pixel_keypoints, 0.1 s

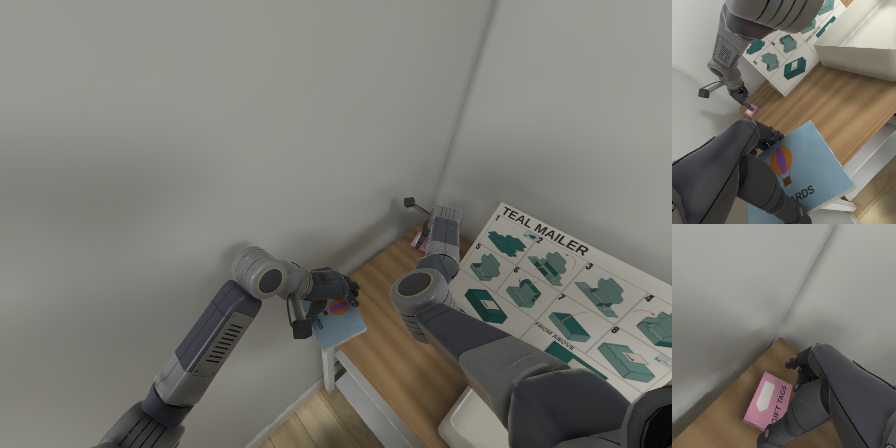R 297 36 915, -13 59 79, 59 -59 55, 65, tips 15 -9 124, 15 99 126, 6 43 74, -10 40 66, -21 39 59. L -8 192 608, 3 71 71, -89 34 -30, 96, tips 14 13 123, 21 -103 125, 4 -101 126, -12 -102 122, -27 -96 107. Base. Camera 708, 0 -72 -69

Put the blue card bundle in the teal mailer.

R602488515582531517591510510i500502500m500500500r500500500l500500500 L493583499474644502516613497t498463505i500511503m501513500r501506501l500500500 B500500500
